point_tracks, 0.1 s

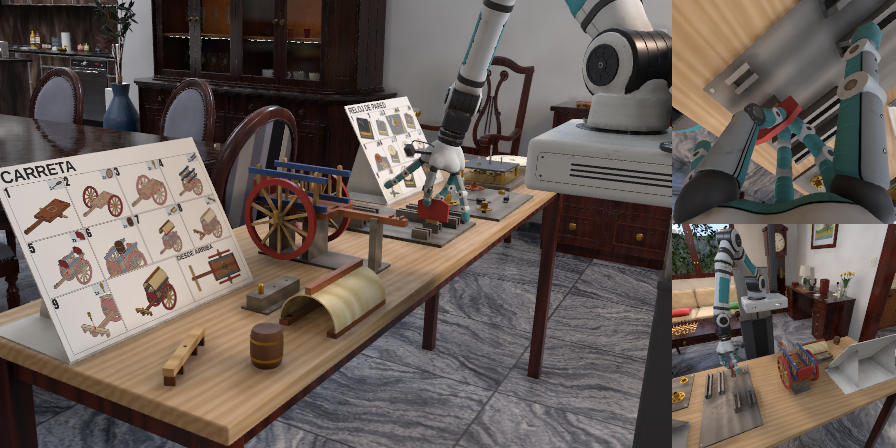R 224 -57 1682, -25 89 38, 50 -22 84, 4, tips 0 -9 146, 101 -33 140, 6 9 146, -6 9 146, -106 -34 134. Base. Camera 1276, 3 -96 -27
0: (444.3, 152.8, 1.636)
1: (426.6, 200.0, 1.672)
2: (430.5, 198.1, 1.692)
3: (0.000, -0.009, 0.146)
4: (0.101, -0.033, 0.140)
5: (0.006, 0.009, 0.146)
6: (-0.006, 0.009, 0.146)
7: (-0.106, -0.034, 0.134)
base: (0.000, 0.000, 0.000)

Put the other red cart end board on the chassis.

0: (444.6, 139.9, 1.626)
1: (427.1, 188.0, 1.660)
2: (431.0, 186.2, 1.681)
3: (0.000, 0.012, 0.130)
4: (0.100, -0.033, 0.140)
5: (-0.006, -0.008, 0.133)
6: (0.006, -0.009, 0.133)
7: (-0.100, -0.032, 0.138)
